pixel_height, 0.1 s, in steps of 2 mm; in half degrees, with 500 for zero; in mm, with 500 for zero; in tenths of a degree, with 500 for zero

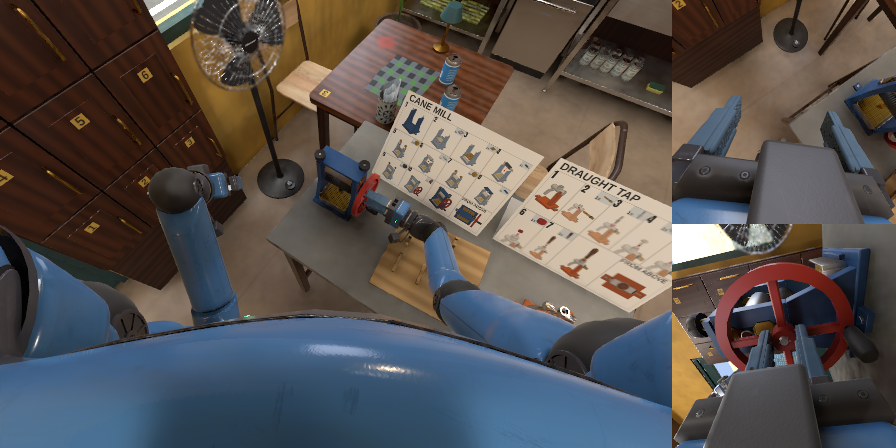R 107 788 463, -83 0 56, 0 100 0, 28. L -283 584 374, -11 82 56, 98 0 19, 94. Base. Camera 1686, 0 90 43, 100 0 0

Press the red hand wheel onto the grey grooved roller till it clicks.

R369197449500500500520 L216186551 B500500500
